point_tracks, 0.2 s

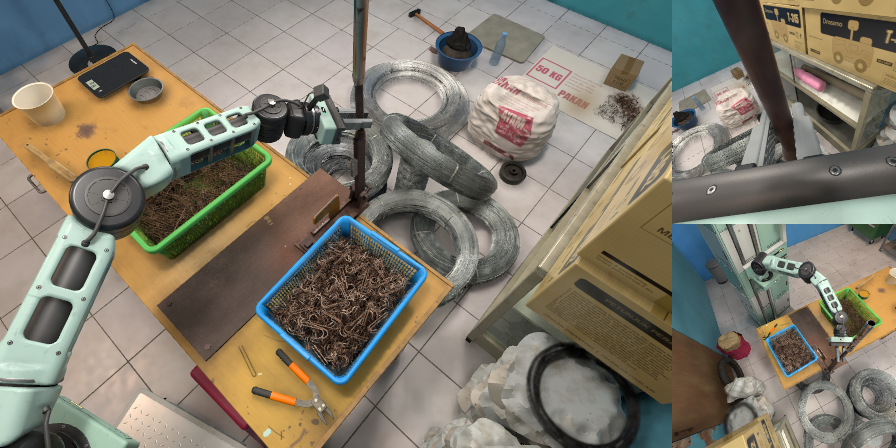R 64 -238 897, 91 -10 40, 31 80 -51, 18. Camera 996, -1 -51 -86
0: (314.0, 118.1, 0.849)
1: (360.5, 112.7, 0.907)
2: (366.4, 123.9, 0.887)

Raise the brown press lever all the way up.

0: (327.1, 114.6, 0.853)
1: (368.7, 105.5, 0.917)
2: (376.3, 114.0, 0.899)
